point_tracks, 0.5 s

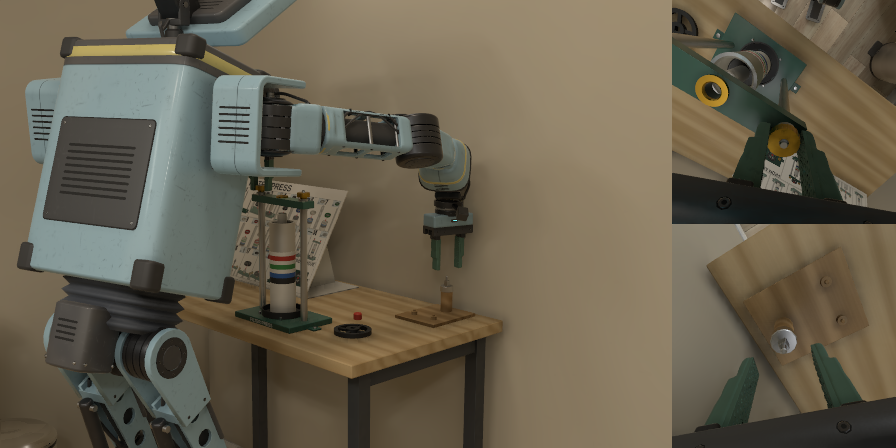R 263 94 2157, 0 99 16, -88 7 -46, 51. L -174 -90 2127, 0 99 17, -90 -7 43, 27. Base. Camera 570, 0 -99 -16
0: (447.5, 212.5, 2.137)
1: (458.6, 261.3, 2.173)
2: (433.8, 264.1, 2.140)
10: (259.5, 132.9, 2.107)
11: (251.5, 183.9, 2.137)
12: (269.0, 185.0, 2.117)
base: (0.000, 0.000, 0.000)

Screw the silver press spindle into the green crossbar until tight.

0: (447.5, 212.5, 2.137)
1: (458.7, 261.2, 2.174)
2: (433.8, 264.0, 2.141)
10: (259.7, 132.9, 2.109)
11: (260.9, 183.5, 2.147)
12: (259.8, 185.5, 2.110)
